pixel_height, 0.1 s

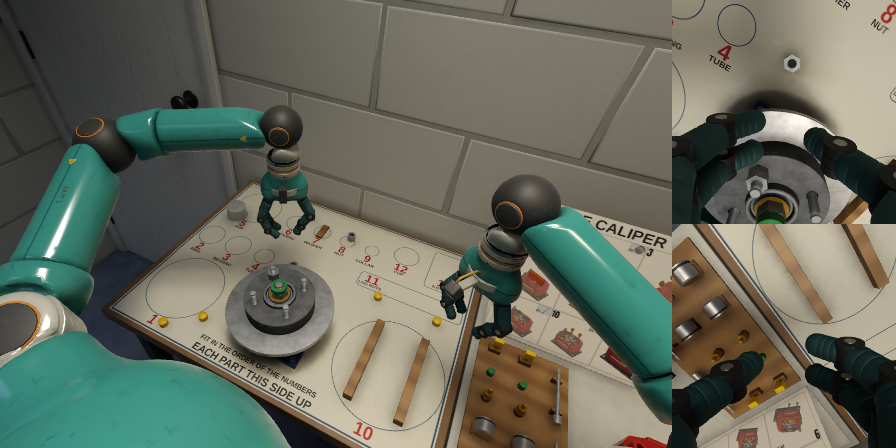R 233 499 333, 0 100 -1, -53 1 85, 28, tips 0 -23 145, 12 22 146, -12 22 146. L -80 540 572, -1 100 0, 100 1 3, 26, tips 0 22 145, 12 -20 146, -12 -21 146. Base. Camera 710, 3 67 74, 100 -5 0

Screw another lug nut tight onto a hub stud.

R467318211500500500501t500501500i500499499m500500500 L290233128500485500501t500500500i500499501m500499500
